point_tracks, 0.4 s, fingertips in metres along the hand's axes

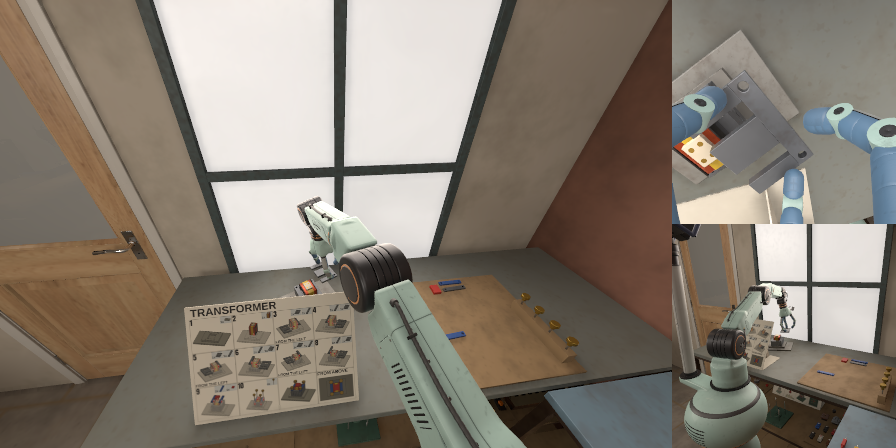R -24 154 837, 19 78 60, 83 19 -52, 70, tips 0 -54 146, 21 13 143, -38 32 146. Base. Camera 734, 0 -84 -53
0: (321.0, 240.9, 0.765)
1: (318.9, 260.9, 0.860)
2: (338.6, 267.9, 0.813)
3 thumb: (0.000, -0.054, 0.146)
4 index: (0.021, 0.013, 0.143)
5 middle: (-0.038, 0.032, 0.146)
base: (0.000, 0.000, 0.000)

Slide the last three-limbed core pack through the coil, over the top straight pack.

0: (322.4, 241.5, 0.768)
1: (321.6, 261.9, 0.860)
2: (338.0, 267.8, 0.821)
3 thumb: (0.000, -0.039, 0.145)
5 middle: (-0.023, 0.013, 0.143)
base: (0.000, 0.002, 0.000)
